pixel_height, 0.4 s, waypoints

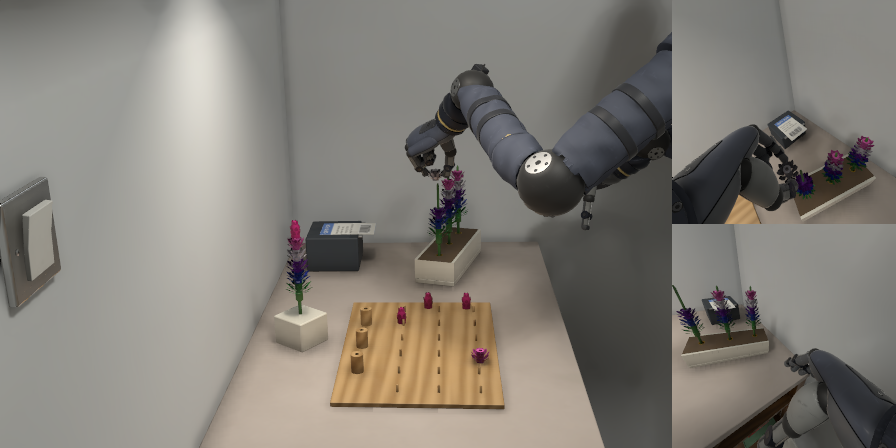R 441 548 1707, -45 86 -22, -49 -3 87, 96, tips 15 -12 123, 21 106 124, 4 106 125, -13 107 122, -28 104 102. L 169 420 1627, 19 91 38, 90 0 -43, 15, tips 15 -25 124, 16 -67 125, 7 -45 63, -11 -42 56, -22 -42 51. Camera 652, -1 30 95, 100 5 0

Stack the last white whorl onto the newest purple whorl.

R564216104500502500500t500500500i500500500 L436168230500500500485t501490498i501509497m500500500r500500500l501500500
